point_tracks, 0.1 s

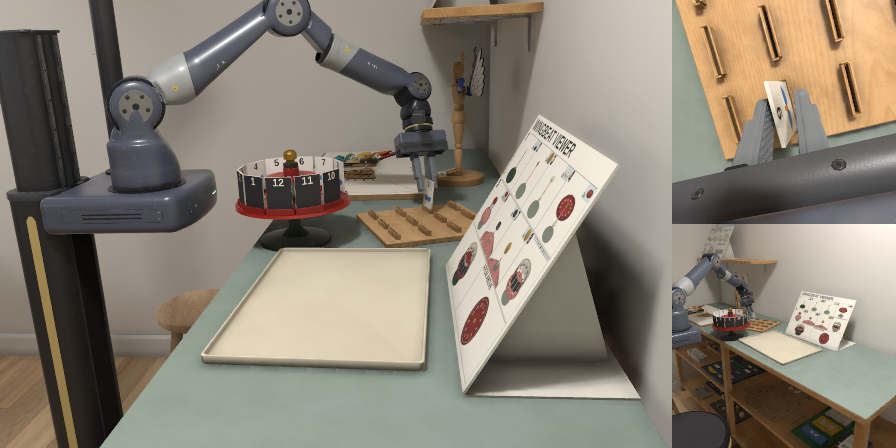R 206 -88 1435, 13 98 -13, -97 11 -20, 20. Base. Camera 398, -5 -96 -28
0: (418.1, 133.0, 1.451)
1: (434.5, 183.4, 1.439)
2: (417.8, 185.0, 1.431)
base: (0.000, 0.000, 0.000)

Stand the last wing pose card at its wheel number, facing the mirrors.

0: (417.7, 132.9, 1.450)
1: (434.2, 183.3, 1.439)
2: (417.5, 185.0, 1.431)
